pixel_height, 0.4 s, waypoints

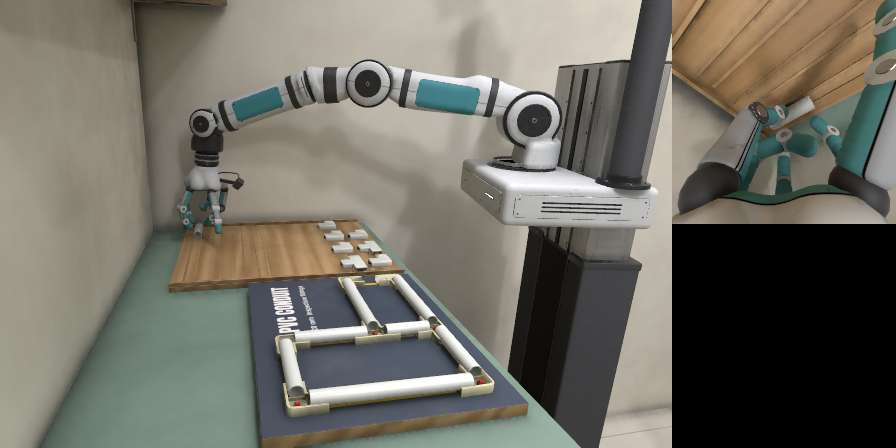R -330 342 1142, -7 100 -2, -97 -8 -21, 47, tips 0 -4 145, 111 -36 130, 26 36 147, -27 36 147, 20 6 93. Base. Camera 387, 1 28 96, 100 -3 0

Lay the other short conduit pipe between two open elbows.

R204227028500500500501t500500499i501500499m501501500r500500499l500500500 B500500500
